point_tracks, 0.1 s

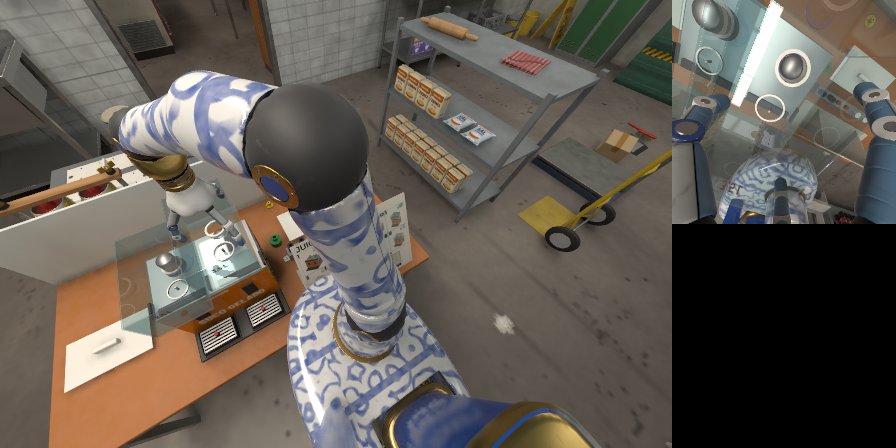R -291 1 568, 0 54 84, 86 -43 27, 142, tips 0 -73 146, 80 40 142, -79 40 141. Base. Camera 878, 0 -55 -84
0: (186.9, 190.3, 0.467)
1: (178.0, 238.4, 0.546)
2: (246.0, 209.4, 0.590)
3: (0.000, -0.073, 0.146)
4: (0.080, 0.040, 0.142)
5: (-0.079, 0.040, 0.141)
base: (0.000, 0.000, 0.000)

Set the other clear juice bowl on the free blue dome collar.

0: (189.4, 192.3, 0.473)
1: (180.1, 239.6, 0.552)
2: (247.3, 210.9, 0.596)
3: (0.000, -0.100, 0.133)
4: (0.087, 0.059, 0.132)
5: (-0.087, 0.059, 0.132)
